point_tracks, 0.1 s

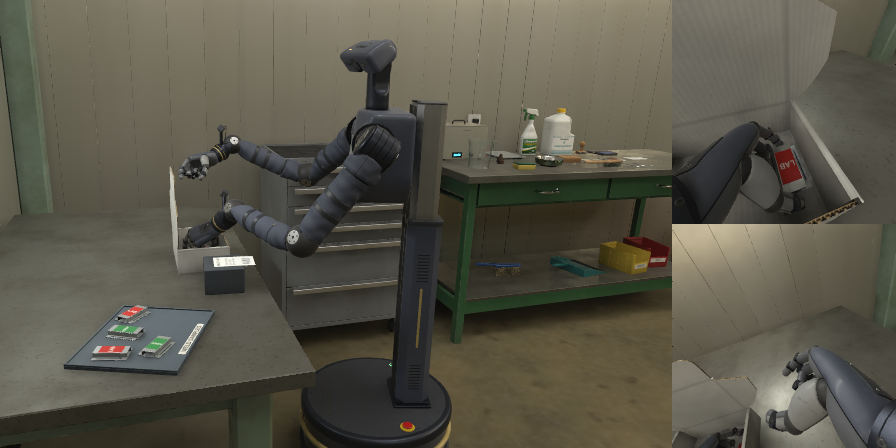R -519 -169 2017, -11 77 -63, -99 -6 10, 36, tips 15 12 125, 15 82 125, 6 44 75, -10 40 66, -21 39 60. L -463 80 1905, -21 66 72, 94 -6 33, 52, tips 15 -2 124, 15 -93 125, 6 -45 63, -10 -43 56, -22 -41 52. Base. Camera 632, 3 -96 -27
0: (199.0, 152.5, 2.092)
1: (197.7, 176.2, 2.014)
2: (182.6, 175.3, 2.020)
3: (0.015, 0.012, 0.125)
4: (0.015, 0.082, 0.125)
5: (0.006, 0.044, 0.075)
6: (-0.010, 0.040, 0.066)
7: (-0.021, 0.039, 0.060)
10: (199.4, 223.4, 1.818)
11: (209.1, 245.9, 1.917)
12: (187.2, 247.6, 1.893)
13: (0.015, -0.002, 0.124)
14: (0.015, -0.093, 0.125)
15: (0.006, -0.045, 0.063)
16: (-0.010, -0.043, 0.056)
17: (-0.022, -0.041, 0.052)
base: (0.000, 0.000, 0.000)

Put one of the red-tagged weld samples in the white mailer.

0: (198.9, 152.6, 2.092)
1: (197.6, 176.2, 2.014)
2: (182.5, 175.3, 2.020)
3: (0.015, 0.011, 0.124)
7: (-0.021, 0.039, 0.059)
10: (199.2, 217.0, 1.808)
11: (210.4, 239.9, 1.908)
12: (185.5, 241.7, 1.881)
13: (0.014, 0.004, 0.124)
14: (0.014, -0.099, 0.125)
15: (0.006, -0.044, 0.071)
16: (-0.010, -0.042, 0.061)
17: (-0.021, -0.039, 0.058)
